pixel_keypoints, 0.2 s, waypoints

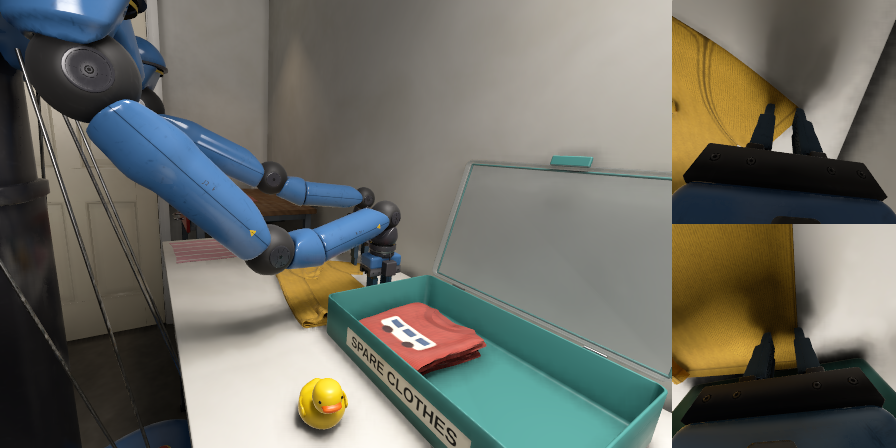R 110 196 839, -6 97 22, 88 -5 47, 30. L 81 130 1117, -6 97 22, 92 -4 39, 27. Base. Camera 1169, 6 -97 -22

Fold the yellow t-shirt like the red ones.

R544544500 L524504500
